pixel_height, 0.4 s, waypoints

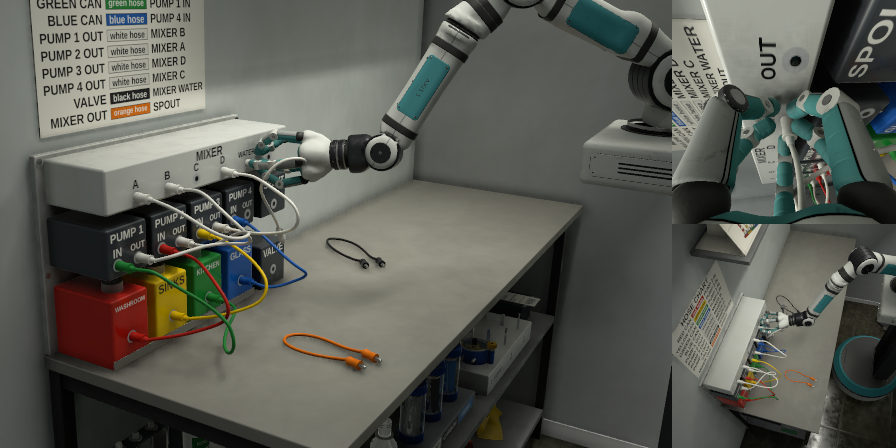R -141 339 1556, -97 13 20, -8 61 -79, 31, tips 0 -20 143, 17 -5 142, 9 14 142, -18 28 148, -16 -5 142. Base. Camera 641, 1 29 96, 100 -3 0

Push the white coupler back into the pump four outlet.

R261157304500501500507t500492504i510497505m507509505r503492498l490497505 B500500500
